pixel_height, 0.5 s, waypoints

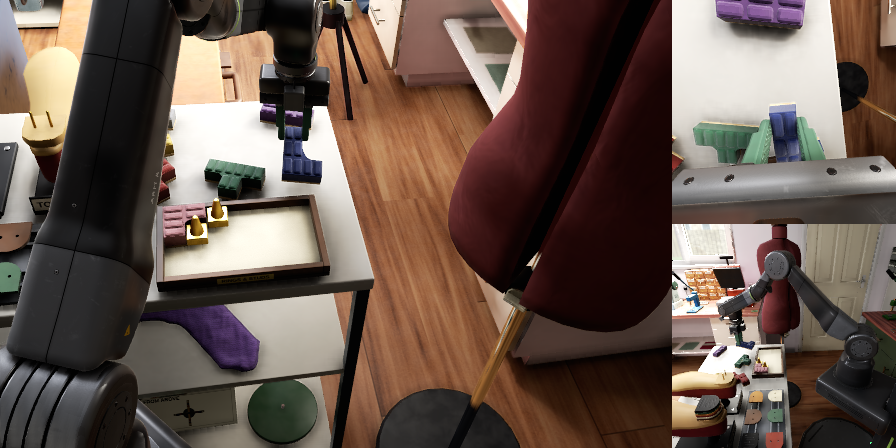R -22 716 879, 0 100 0, 100 0 1, 30. Base. Camera 798, 5 73 68, 100 -7 0

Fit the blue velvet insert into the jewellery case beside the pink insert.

R284168088500585500499
